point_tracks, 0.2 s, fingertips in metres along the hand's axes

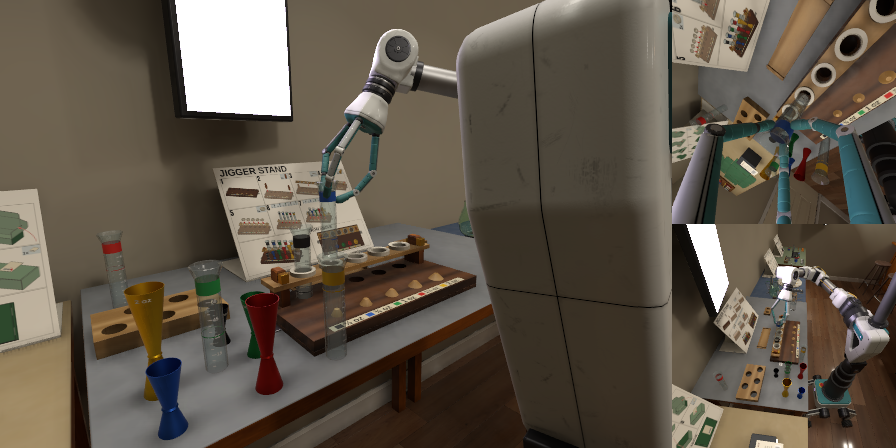R -11 -58 693, -43 90 4, 64 33 -69, 28, tips 0 -22 199, 17 8 198, -18 10 199. Base. Camera 308, -3 -98 -21
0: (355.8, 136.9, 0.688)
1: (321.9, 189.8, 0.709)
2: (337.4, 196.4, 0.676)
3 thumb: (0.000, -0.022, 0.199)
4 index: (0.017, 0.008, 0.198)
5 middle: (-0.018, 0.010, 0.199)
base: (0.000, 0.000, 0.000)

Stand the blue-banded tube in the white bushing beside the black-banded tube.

0: (356.1, 136.8, 0.689)
1: (324.6, 190.6, 0.705)
2: (335.2, 195.2, 0.682)
3 thumb: (-0.001, -0.008, 0.195)
4 index: (0.012, 0.004, 0.197)
5 middle: (-0.005, -0.004, 0.193)
